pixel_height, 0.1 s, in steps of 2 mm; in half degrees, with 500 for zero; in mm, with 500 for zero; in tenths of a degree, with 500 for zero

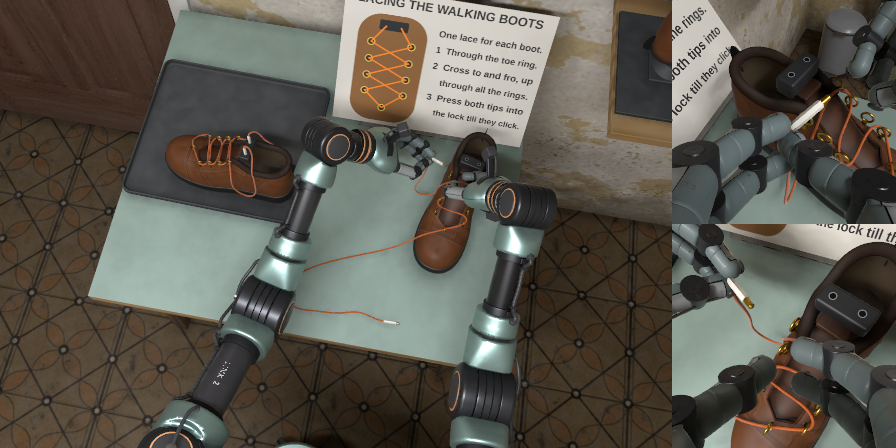R 249 1201 549, -25 81 53, 96 13 26, 8, tips 0 -13 145, 12 12 147, -12 12 146. L 181 1207 607, 80 58 16, 18 2 -98, 0, tips 0 5 146, 12 -4 148, -12 0 146. Base. Camera 2144, 1 93 36, 100 -1 0

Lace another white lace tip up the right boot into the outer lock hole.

R464184462505488476499t500500500i500499500m500500500 L420157460484491482500t500494497i500507497m500502499 B500500500
